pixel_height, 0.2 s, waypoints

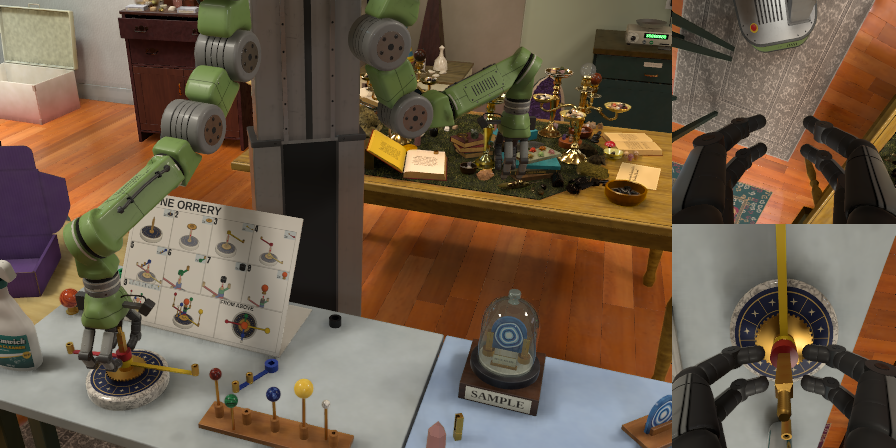R -399 790 989, 0 100 0, -19 0 -98, 36, tips 18 -26 130, 18 26 130, -18 25 130, -18 -25 130. L 425 652 1547, 0 100 0, -2 0 100, 40, tips 18 28 147, 18 -28 147, -18 -28 147, -18 28 146. Base. Camera 847, 0 46 89, 100 0 0

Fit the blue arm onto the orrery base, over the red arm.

R114351072500500500501t500499500i500500500m500500500r500500500 L507168195500500500499i500499499m500499499r500500500 B500500500
